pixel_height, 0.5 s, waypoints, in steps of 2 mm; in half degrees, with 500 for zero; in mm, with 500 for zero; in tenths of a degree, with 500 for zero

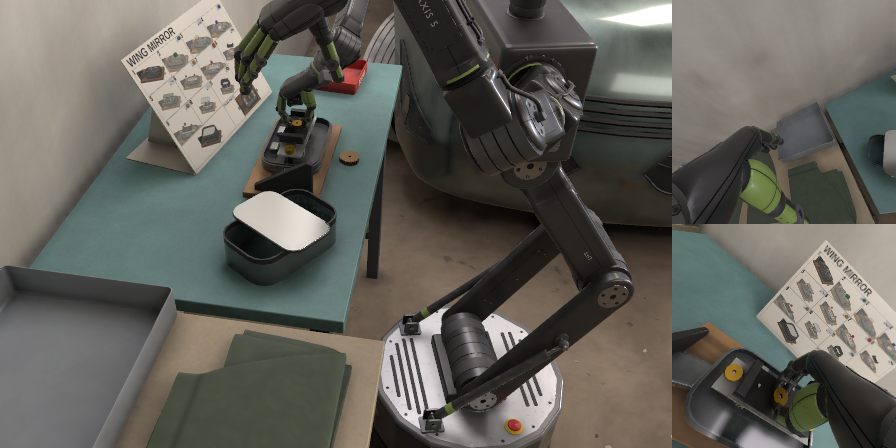R -83 878 1447, 1 100 1, -98 1 19, 17, tips 15 30 124, 24 63 125, 6 62 125, -10 41 61, -21 40 55. L -52 438 835, 0 100 0, 100 0 9, 96, tips 15 12 123, 21 -106 124, 4 -106 125, -13 -107 122, -28 -104 102. Base. Camera 1791, 1 63 77, 100 -1 0

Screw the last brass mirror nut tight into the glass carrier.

R295121456502628502485t503522493i498490497m499492497r500501496l500502496 L291076676500500500500 B500500500
